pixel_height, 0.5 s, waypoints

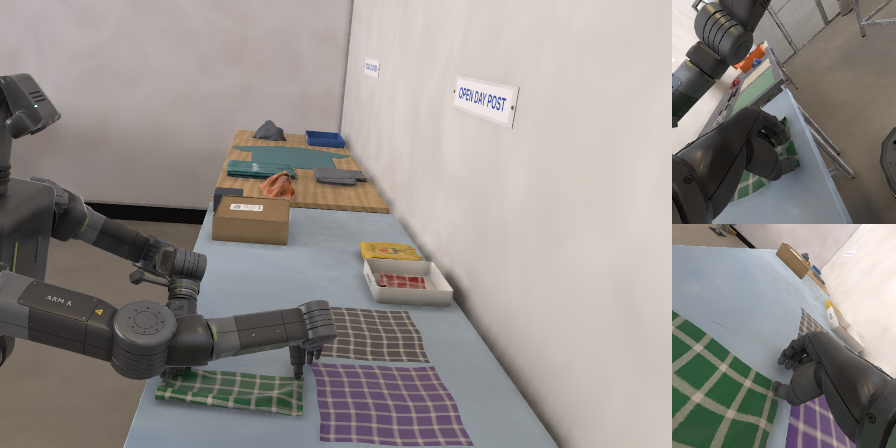R -19 654 1161, -2 98 21, -10 -21 97, 27, tips 14 26 124, 21 68 125, 4 68 125, -13 68 121, -28 70 110. L -276 654 1111, 3 97 -24, -10 24 97, 26, tips 16 -27 125, 21 -68 125, 4 -68 125, -12 -69 122, -28 -70 109. Base. Camera 674, 3 28 96, 100 -10 0

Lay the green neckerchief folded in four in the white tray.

R295353058497520503508t500496501i500504500m500504500r500504500l500504500 L172344057503481505509t499505499i500497500m500496500r500496500l500496500 B500500500
